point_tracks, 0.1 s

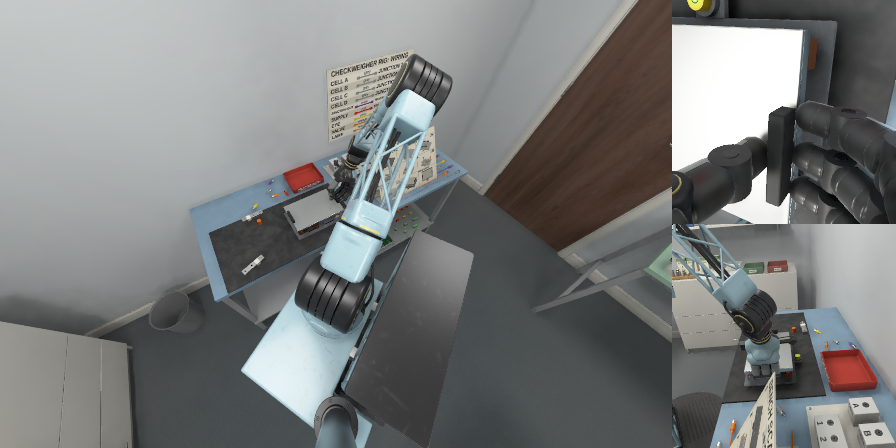R -1 -144 1152, -37 69 62, 78 -14 61, 14, tips 0 -22 176, 30 16 178, 0 16 179, -30 16 179. Base. Camera 967, 0 -57 -82
0: (344.0, 175.8, 1.077)
1: (332.2, 195.3, 1.141)
2: (337.4, 194.9, 1.162)
3: (0.000, -0.022, 0.176)
4: (0.030, 0.016, 0.178)
5: (0.000, 0.016, 0.179)
6: (-0.030, 0.016, 0.179)
base: (0.000, 0.000, 0.000)

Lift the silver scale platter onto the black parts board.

0: (343.8, 175.8, 1.077)
1: (333.2, 195.2, 1.145)
2: (336.2, 194.9, 1.157)
3: (0.000, 0.004, 0.164)
4: (0.030, 0.005, 0.173)
5: (0.000, 0.005, 0.174)
6: (-0.030, 0.005, 0.174)
